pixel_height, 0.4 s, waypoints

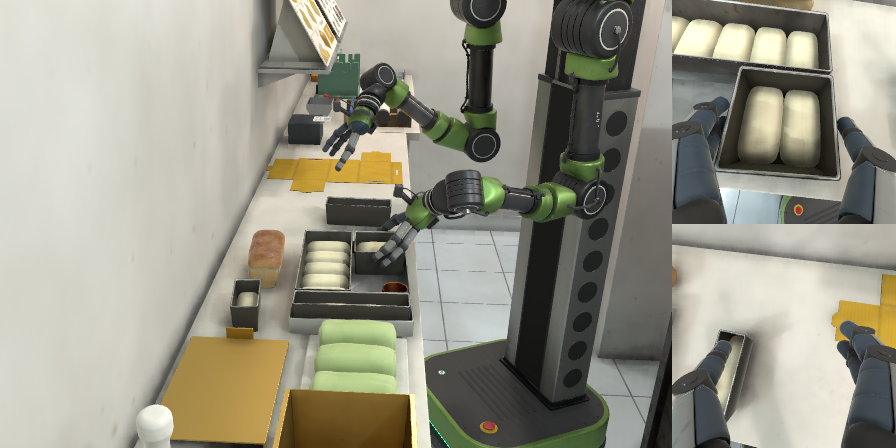R 1 588 1758, -56 82 -11, -19 0 98, 119, tips 0 -69 146, 12 68 147, -12 68 147. L 105 673 1407, -72 70 1, 2 0 100, 120, tips 0 69 145, 12 -67 147, -12 -68 147. Base. Camera 726, 0 41 91, 100 -1 0

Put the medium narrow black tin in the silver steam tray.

R334156138t500500500i500500500m500500500 L383229089500500500499t500500500i500500500m500501500 B500500500
